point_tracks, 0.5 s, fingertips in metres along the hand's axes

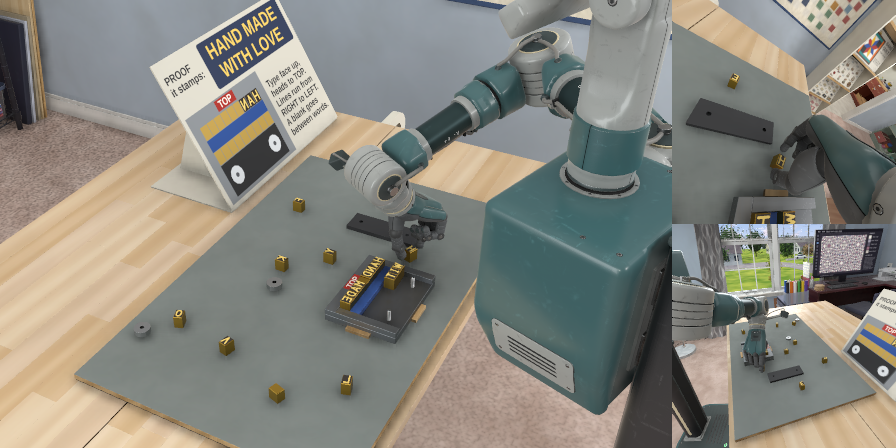R 127 38 1410, 1 81 58, 74 -40 54, 16, tips 15 25 125, 15 69 126, 6 44 74, -10 40 66, -22 39 59. Camera 885, 0 -82 -58
0: (413.3, 186.2, 1.339)
1: (402.5, 250.0, 1.400)
2: (417.2, 241.2, 1.419)
3 thumb: (0.015, 0.025, 0.125)
4 index: (0.015, 0.069, 0.126)
5 middle: (0.006, 0.044, 0.074)
6 ring: (-0.010, 0.040, 0.066)
7 little: (-0.022, 0.039, 0.059)

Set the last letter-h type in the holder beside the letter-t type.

0: (413.4, 186.6, 1.339)
1: (404.9, 249.0, 1.403)
2: (415.0, 243.0, 1.416)
3 thumb: (0.015, 0.031, 0.124)
4 index: (0.015, 0.061, 0.125)
5 middle: (0.006, 0.043, 0.074)
6 ring: (-0.010, 0.040, 0.065)
7 little: (-0.021, 0.040, 0.059)
